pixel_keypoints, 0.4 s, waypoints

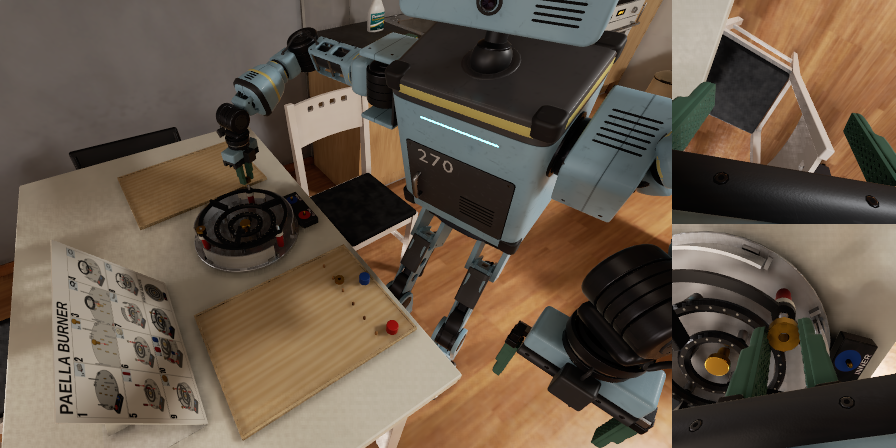R -288 -149 1153, 1 72 70, 48 -61 63, 25. L 260 212 439, 1 72 69, 72 47 -50, 110. Base. Camera 815, -1 -72 -70

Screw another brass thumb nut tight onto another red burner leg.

R404385505409435512413430498 L758688500 B500500500
